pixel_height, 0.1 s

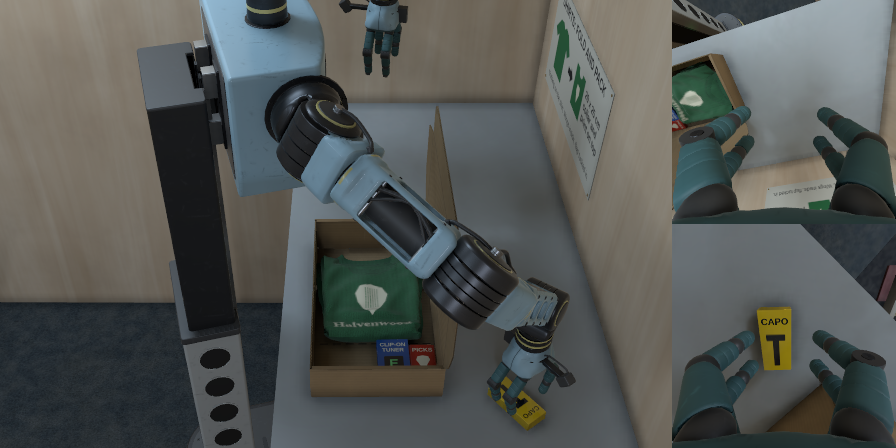R 308 1157 879, -1 100 0, -81 -1 -58, 60, tips 19 -38 131, 19 38 131, -19 38 131, -19 -38 131. L 86 864 1517, 0 100 0, 27 0 96, 69, tips 18 42 131, 19 -42 131, -19 -43 131, -19 43 131. Base. Camera 1222, -1 66 75, 100 1 0

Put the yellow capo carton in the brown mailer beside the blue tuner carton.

R520386063500498500501t500500500i500500500m500500500r500500500 L381058358t500499500i500500500m500500500r500500500 B500500500
